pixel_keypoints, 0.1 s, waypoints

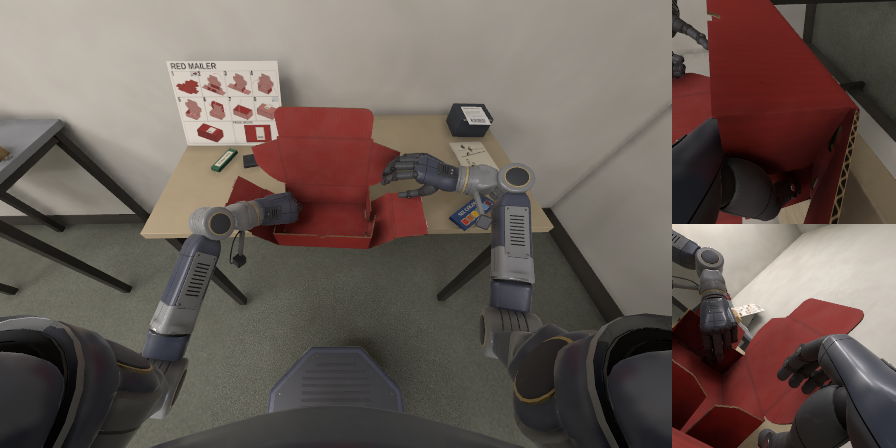R 146 -91 586, -65 16 74, -72 -46 -53, 52, tips 15 14 124, 21 80 125, 4 81 126, -13 81 122, -28 83 109. L -133 -47 676, 0 -29 96, -100 0 0, 0, tips 17 -39 124, 24 -51 125, 6 -50 123, -10 -43 56, -22 -42 51. Base. Head 0 55. Camera 1319, 0 -57 -82

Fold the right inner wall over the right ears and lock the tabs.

R598402552561436540546415549t500500500i500500500m500501500r500500500l501500500 L444492512448475509458475510t507462478i495517491m499519487r500500500l500500500 B500500500 E497501
